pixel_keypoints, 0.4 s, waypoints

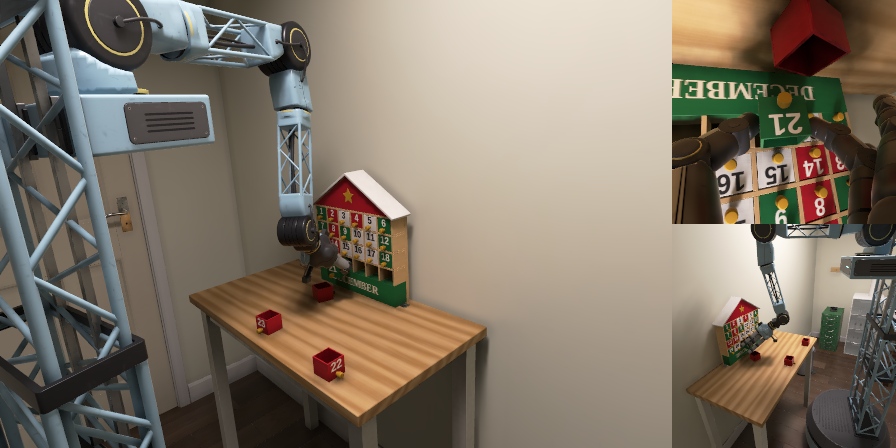R -7 135 1313, 35 42 84, -86 -22 46, 46, tips 0 -36 176, 30 99 175, 0 33 177, -30 98 175. Camera 562, -7 -97 -25

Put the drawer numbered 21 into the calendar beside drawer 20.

R484541506507565507492558503t500512497i500501500m500482495r500500500
